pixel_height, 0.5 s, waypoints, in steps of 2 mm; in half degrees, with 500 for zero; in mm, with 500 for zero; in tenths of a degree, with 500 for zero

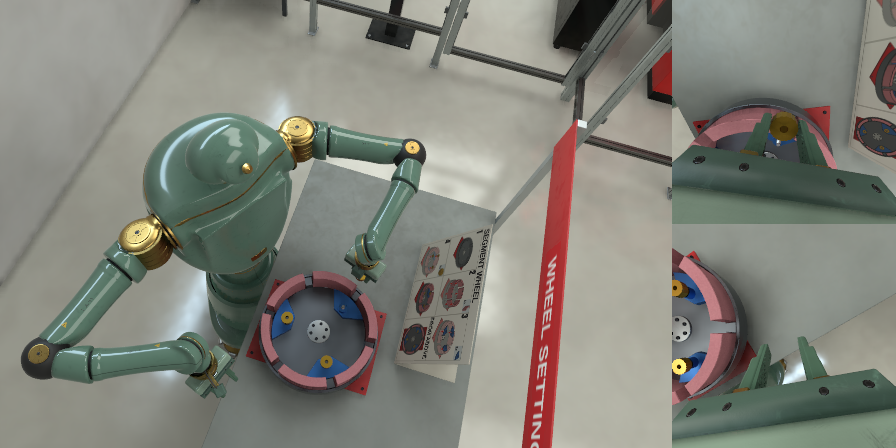R -202 1277 154, 30 93 -22, -58 0 -81, 39. L 159 1299 473, 0 100 0, 80 0 -61, 35. Base. Camera 2307, 6 90 44, 100 -6 0

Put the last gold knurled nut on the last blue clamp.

R226384515500500500500 L345300493499461500490 B500500500
